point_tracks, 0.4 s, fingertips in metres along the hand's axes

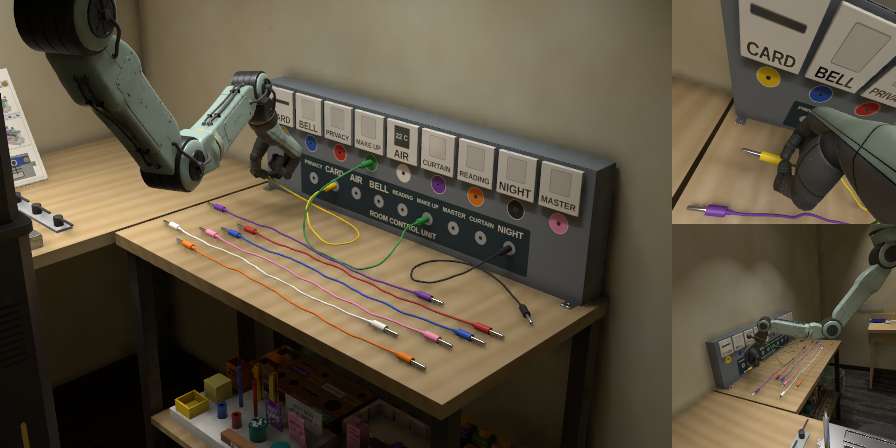R -159 -102 2123, -32 84 44, 83 3 55, 0, tips 22 45 128, 25 63 131, 8 54 76, -13 52 68. Camera 1620, 0 -92 -39
0: (281.3, 133.1, 2.070)
1: (262.3, 178.7, 2.118)
2: (269.9, 179.2, 2.129)
3 thumb: (0.022, 0.045, 0.128)
4 index: (0.025, 0.063, 0.131)
5 middle: (0.008, 0.054, 0.076)
6 ring: (-0.013, 0.052, 0.068)

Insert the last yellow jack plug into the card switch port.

0: (275.7, 124.8, 2.063)
1: (255.4, 166.4, 2.125)
2: (263.9, 169.2, 2.129)
3 thumb: (0.023, 0.054, 0.124)
4 index: (0.027, 0.054, 0.126)
5 middle: (0.008, 0.053, 0.076)
